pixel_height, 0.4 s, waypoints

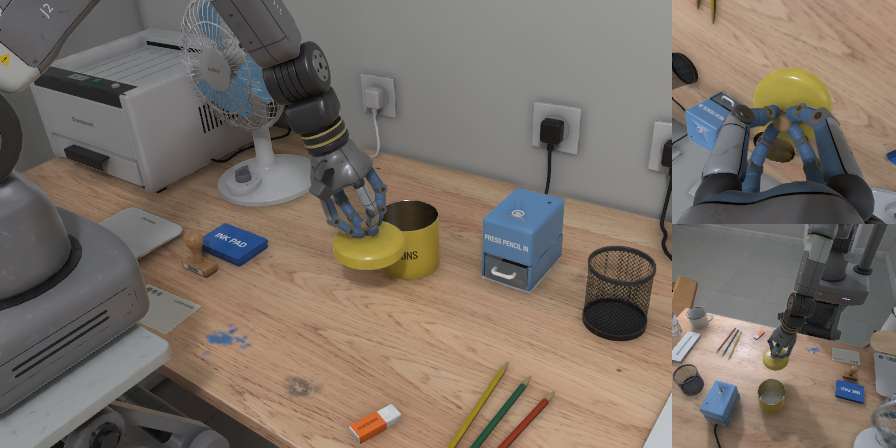R -11 483 796, 29 96 -6, -52 21 83, 14, tips 0 -15 123, 12 0 122, 0 13 122, -16 0 122. Camera 628, -5 51 86, 99 11 0

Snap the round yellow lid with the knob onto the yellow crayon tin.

R384187169501493499486t500512494i486498493m499487494r516498491
